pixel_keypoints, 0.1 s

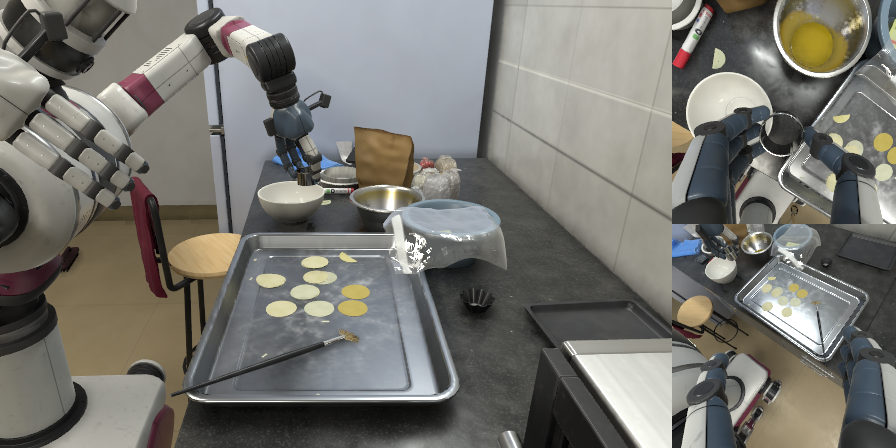R -268 -71 574, 49 49 73, 66 34 -67, 126, tips 0 -75 145, 23 74 147, 0 74 147, -23 74 147. L -57 -110 1055, 26 82 51, 51 33 -79, 44, tips 0 29 144, 23 -25 146, 0 -33 147, -23 -26 146. Camera 460, 0 -92 -40

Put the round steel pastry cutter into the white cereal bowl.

R157295501239381500284433500 L444330544467412549456404536t500492498i500501500m500509498r500502500
